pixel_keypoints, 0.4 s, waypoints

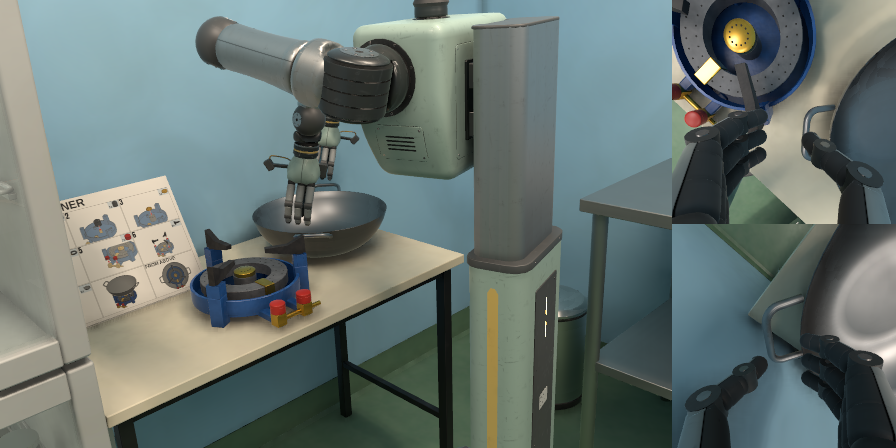R -39 -161 2094, -13 94 31, -7 30 -95, 35, tips 0 -27 145, 23 25 146, 0 26 147, -23 25 147. L -88 -23 1633, -11 94 33, 8 -32 94, 36, tips 0 28 145, 23 -26 146, 0 -26 146, -23 -26 146. Base. Camera 684, -7 -94 -32

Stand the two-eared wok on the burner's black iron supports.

R493362508489414510488422506t500499500i500501500m500501500r500501500 L479421523475484524471496521t500500500i500500500m500499500r500499500 B500500500
